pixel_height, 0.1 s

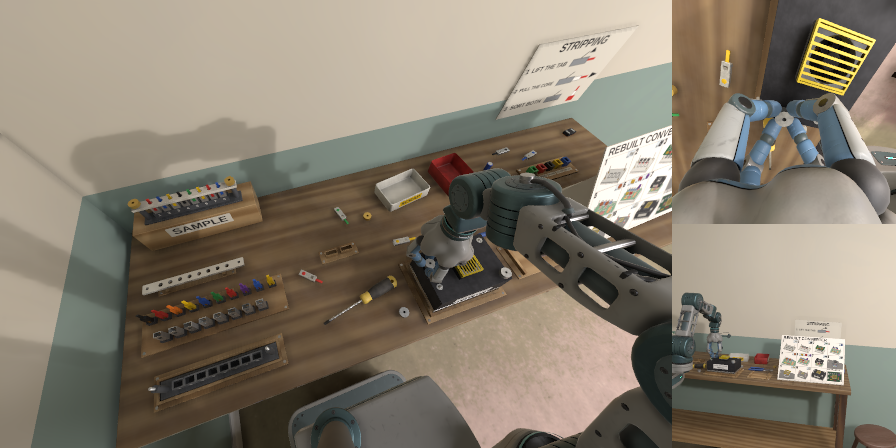R 224 589 260, 0 100 0, -18 0 -98, 17, tips 0 -18 157, 18 0 157, 0 18 158, -18 0 157. Base. Head 70 58. Camera 696, 0 85 53, 100 0 0

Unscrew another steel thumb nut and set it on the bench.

R430261110500500500485t500523486i467500477m500463474r533500477 B500500500 E500500
